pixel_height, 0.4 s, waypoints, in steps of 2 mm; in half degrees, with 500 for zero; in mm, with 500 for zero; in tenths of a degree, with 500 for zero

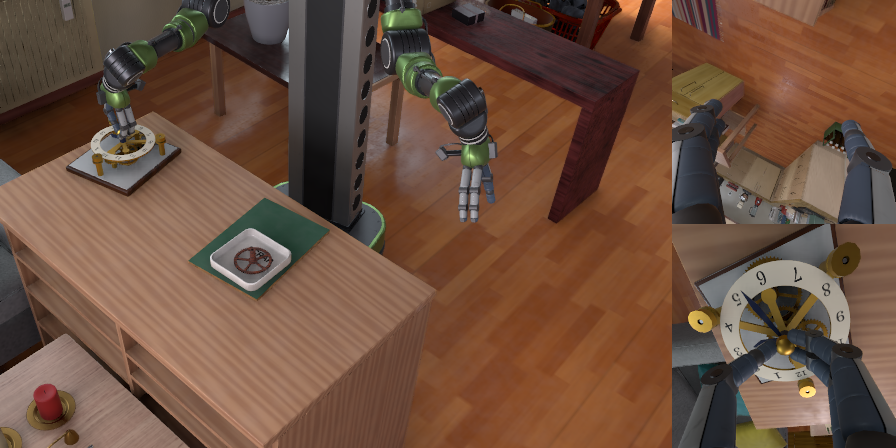R -515 1173 1647, 0 100 0, 72 0 -70, 11, tips 0 -16 144, 12 12 146, -12 13 146. L 348 1016 1204, 15 88 -45, 49 33 81, 126, tips 0 75 145, 12 -74 147, -12 -74 147. Base. Camera 2073, 3 67 74, 100 -4 0

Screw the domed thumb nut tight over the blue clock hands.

R120129450501507500507t500496500i500505500m500504500 L479204528500500500500 B500500500
